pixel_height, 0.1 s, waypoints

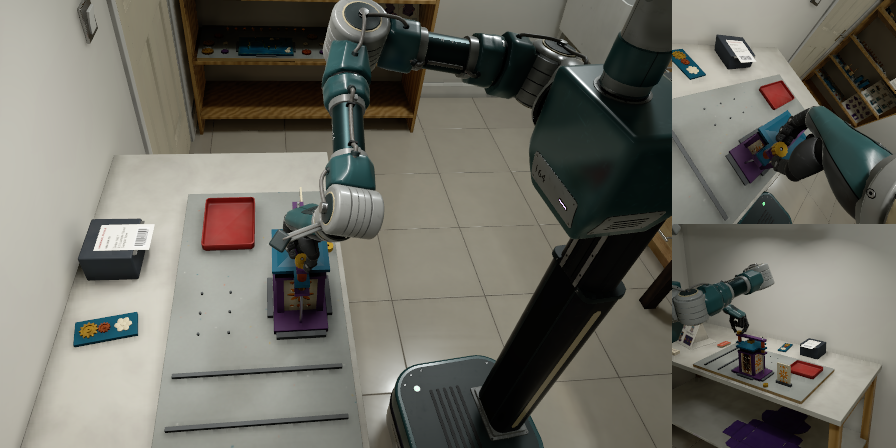R -18 681 583, -1 100 0, -52 -1 85, 23, tips 15 27 124, 24 64 125, 7 65 125, -10 40 66, -22 39 60. Base. Camera 916, 4 71 70, 100 -6 0

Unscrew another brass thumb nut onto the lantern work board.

R302256235500460500481t501514496i499495498m499493497r500500497l501501498 B500500500
